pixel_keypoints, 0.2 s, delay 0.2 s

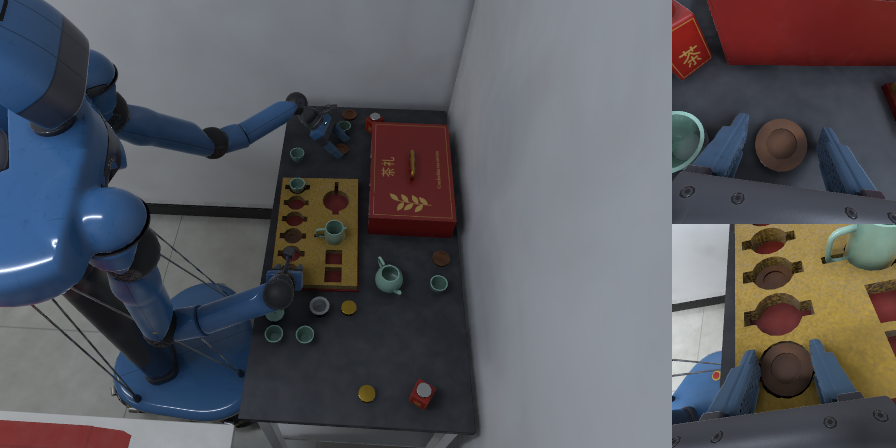R -137 134 1451, 3 -18 98, 100 2 -2, 53. L 20 -275 1753, 68 57 46, -29 79 -54, 72. Base. Camera 1313, -1 -57 -82

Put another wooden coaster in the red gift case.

R447585500438566500468567500 L481350500502393504507374496 B500500500
